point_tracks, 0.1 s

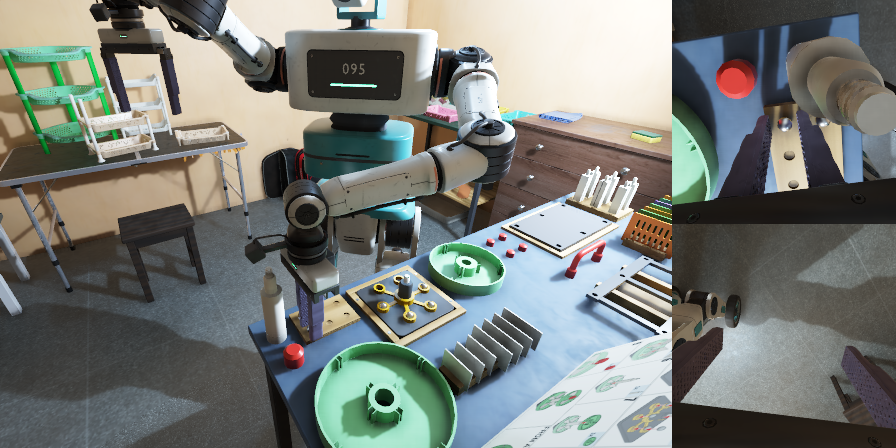R -447 -279 828, 0 86 50, -98 -11 18, 128. L -47 193 651, 0 86 51, -52 -43 74, 28. Base. Camera 517, 0 -86 -50
0: (134.7, 51.1, 0.767)
1: (176.8, 108.2, 0.815)
2: (122.5, 105.4, 0.841)
10: (307.4, 275.2, 0.590)
11: (304.2, 317.1, 0.669)
12: (316.1, 333.7, 0.633)
base: (0.000, 0.000, 0.000)

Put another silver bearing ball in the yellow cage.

0: (134.7, 51.1, 0.767)
1: (176.9, 108.2, 0.815)
2: (122.5, 105.4, 0.841)
10: (307.5, 275.0, 0.590)
11: (306.7, 320.3, 0.661)
12: (313.4, 329.7, 0.641)
